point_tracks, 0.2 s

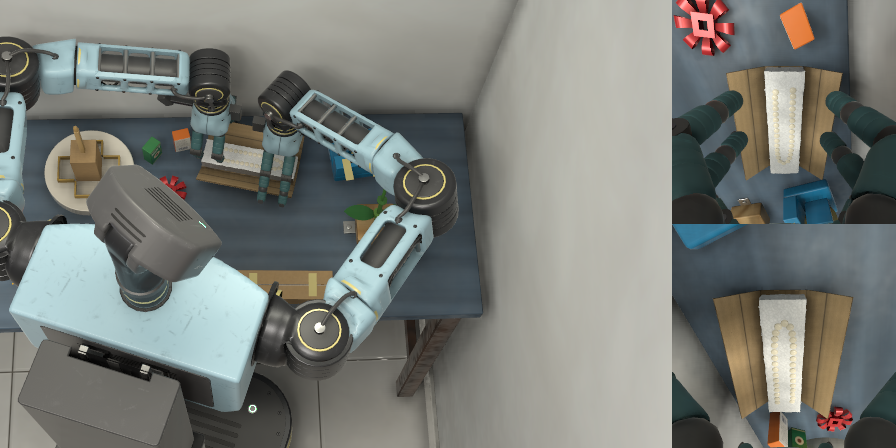R -96 -123 1992, -7 36 93, -18 91 -36, 112, tips 19 -93 114, 19 93 114, -19 95 113, -19 -93 114. L -214 -156 1965, -7 35 93, 19 -91 36, 61, tips 19 39 131, 19 -39 131, -19 -39 130, -19 39 131. Base. Camera 2667, 7 -36 -93
0: (282.9, 124.7, 1.880)
1: (288.5, 121.7, 2.016)
2: (273.9, 187.3, 1.968)
3: (0.019, -0.093, 0.114)
4: (0.019, 0.093, 0.114)
5: (-0.019, 0.095, 0.113)
6: (-0.019, -0.093, 0.114)
10: (211.0, 103.5, 1.853)
11: (218.7, 114.0, 1.979)
12: (208.4, 154.9, 1.950)
13: (0.019, 0.039, 0.131)
14: (0.019, -0.039, 0.131)
15: (-0.019, -0.039, 0.130)
16: (-0.019, 0.039, 0.131)
base: (0.000, 0.000, 0.000)

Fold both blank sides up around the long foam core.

0: (282.7, 125.4, 1.883)
1: (288.3, 122.3, 2.019)
2: (273.7, 187.9, 1.971)
3: (0.019, -0.087, 0.118)
4: (0.019, 0.087, 0.118)
5: (-0.019, 0.089, 0.117)
6: (-0.019, -0.087, 0.118)
10: (211.0, 103.5, 1.853)
11: (218.7, 113.9, 1.980)
12: (208.3, 154.9, 1.950)
